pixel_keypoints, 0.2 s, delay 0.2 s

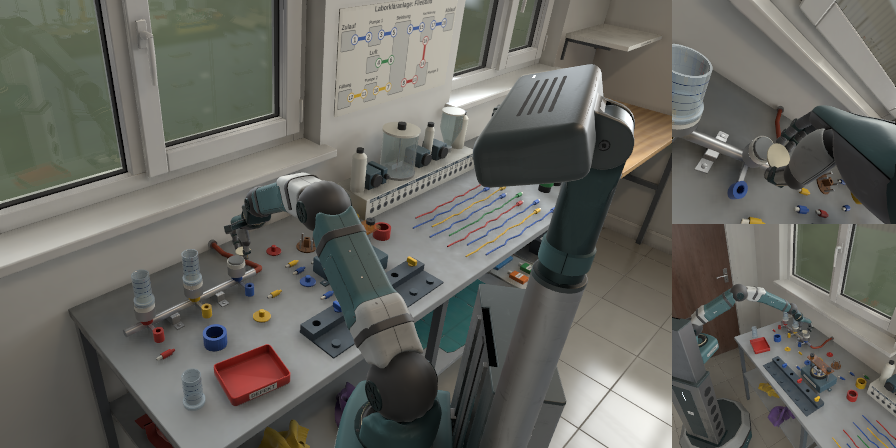R -258 70 1528, -5 85 52, -47 -48 74, 36, tips 15 20 124, 22 71 126, 4 71 125. Base. Camera 1025, 5 -85 -53

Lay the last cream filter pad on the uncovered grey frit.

R397486514402546517397535510t501505500i500495499m500499500
